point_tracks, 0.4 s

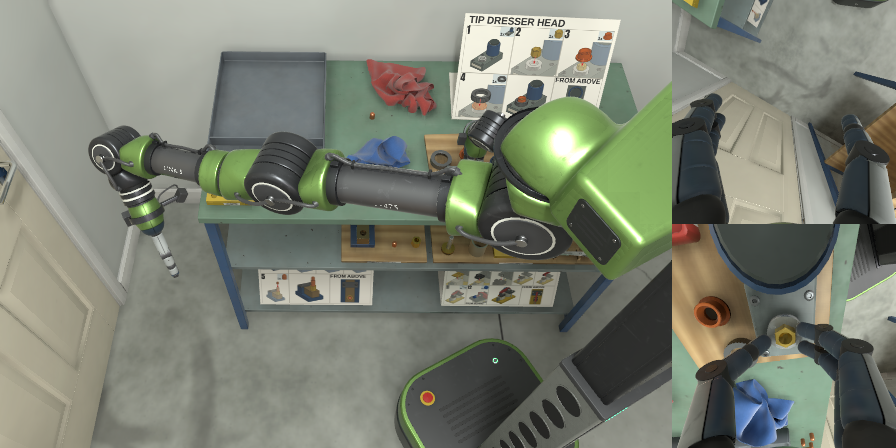R 349 -147 1596, -1 55 83, 0 83 -55, 28, tips 0 -23 145, 12 22 146, -12 23 147. L -361 37 1243, 0 52 85, 47 75 -46, 126, tips 0 75 145, 12 -74 147, -12 -74 147. Base. Camera 1369, 0 -52 -85
0: (476.0, 137.3, 1.496)
1: (465.7, 160.6, 1.610)
2: (467.9, 174.8, 1.583)
3: (0.000, -0.023, 0.145)
4: (0.012, 0.022, 0.146)
5: (-0.012, 0.023, 0.147)
10: (144.5, 209.5, 1.141)
11: (172.3, 269.0, 1.209)
12: (148.6, 214.6, 1.277)
13: (0.000, 0.075, 0.145)
14: (0.012, -0.074, 0.147)
15: (-0.012, -0.074, 0.147)
base: (0.000, 0.000, 0.000)

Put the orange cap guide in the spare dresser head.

0: (479.1, 122.6, 1.499)
1: (470.6, 144.5, 1.617)
2: (469.0, 162.9, 1.583)
3: (0.000, -0.031, 0.145)
4: (0.012, 0.030, 0.146)
5: (-0.012, 0.030, 0.147)
10: (144.4, 209.5, 1.141)
11: (172.2, 269.0, 1.209)
12: (148.5, 214.6, 1.277)
